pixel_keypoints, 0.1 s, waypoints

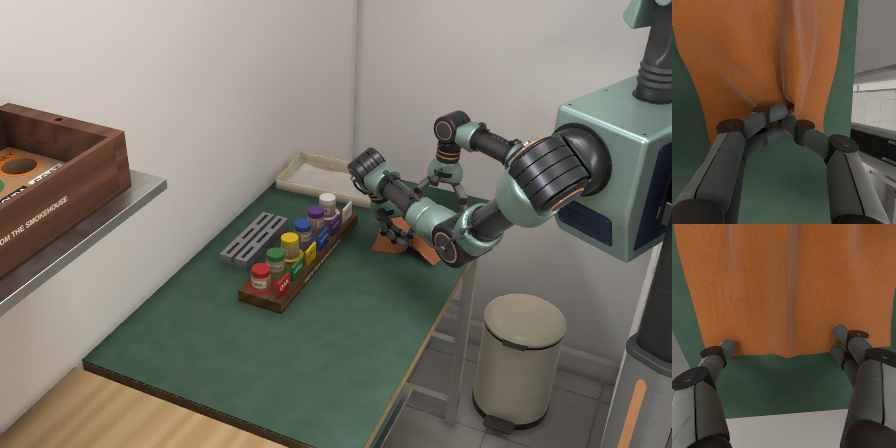R 268 -37 2079, -7 85 52, -90 -28 34, 108, tips 0 -63 146, 12 61 147, -12 61 147. L 169 34 1932, 42 68 60, 84 -3 -55, 0, tips 0 7 142, 12 -4 145, -12 -6 144. Base. Camera 1106, 2 -84 -54

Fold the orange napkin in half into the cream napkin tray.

R608410497622480499583463496t500508500i500488500m500486500 L550469500572519500565519500t500485492i500514493m500512494 B500500500
